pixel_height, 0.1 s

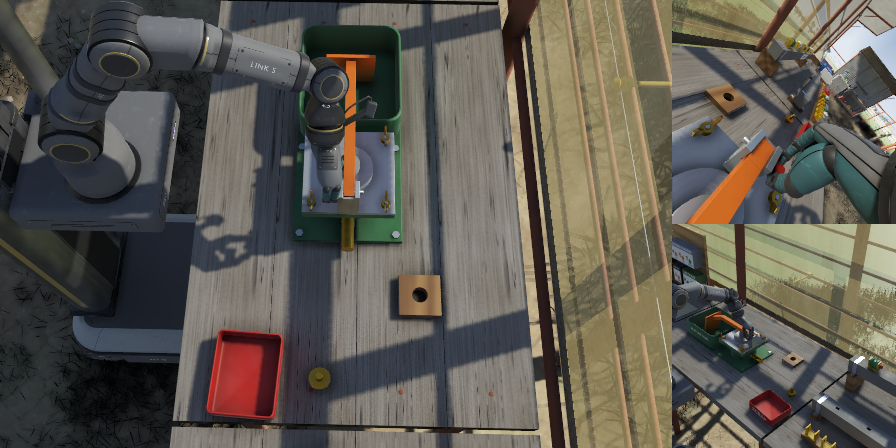R -8 1067 514, 0 100 0, -2 0 -100, 5, tips 13 26 104, 13 52 105, 5 37 62. Base. Camera 1224, 0 92 39, 100 0 0

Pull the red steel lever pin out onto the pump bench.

R331190157500500500495t502514495i502488496m500500498 B500500500
